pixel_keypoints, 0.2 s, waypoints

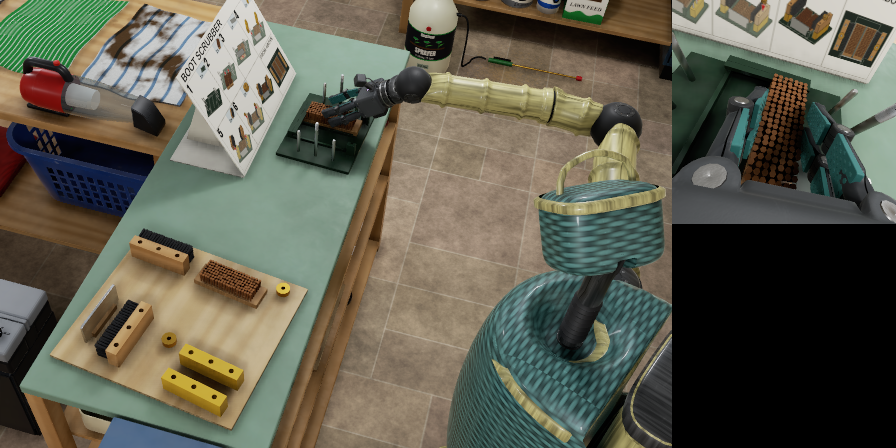R 0 -288 2075, -80 18 58, 31 -70 64, 45. Camera 1417, 5 -66 -75

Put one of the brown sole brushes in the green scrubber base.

R537310500494343498503316502
